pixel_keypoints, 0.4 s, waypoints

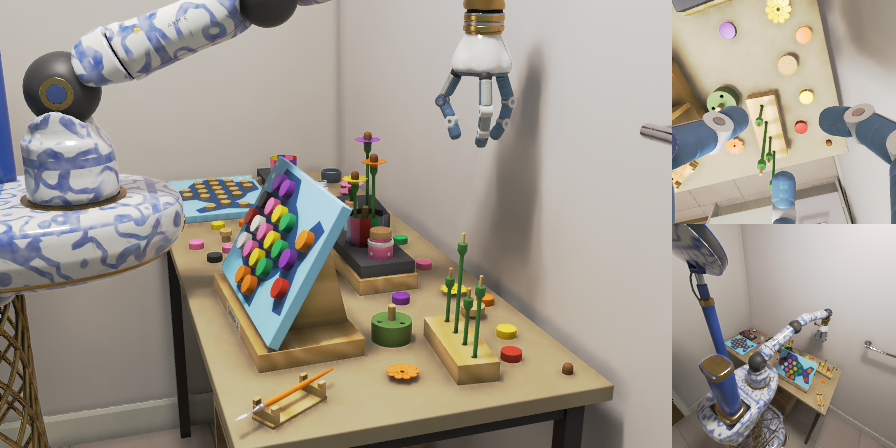R 216 -139 1209, 0 95 31, 86 16 -48, 53, tips 0 -35 147, 30 17 146, -30 17 147. Base. Camera 535, -1 -95 -30

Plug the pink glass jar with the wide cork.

R644257503616371503663379502t500500500i500500500m500500500 B500500500
